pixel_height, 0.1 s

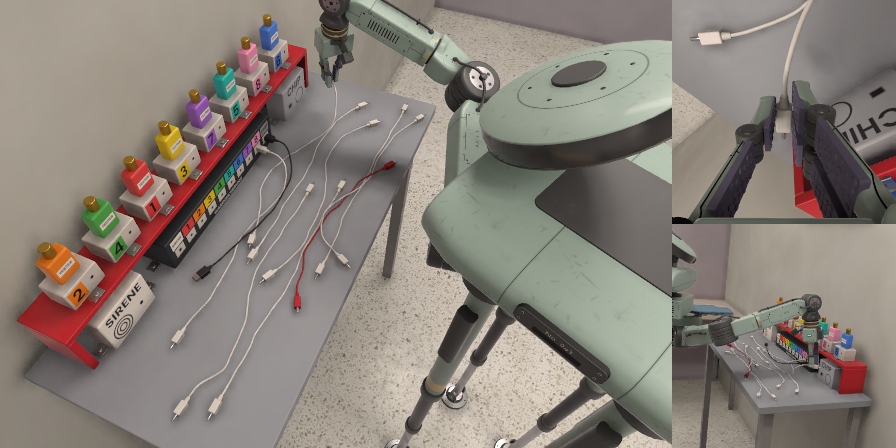R -15 781 1072, -7 98 16, -90 0 -43, 13. Base. Camera 894, 0 80 60, 100 0 0

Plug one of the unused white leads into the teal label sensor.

R328081132499483500487 B500500500
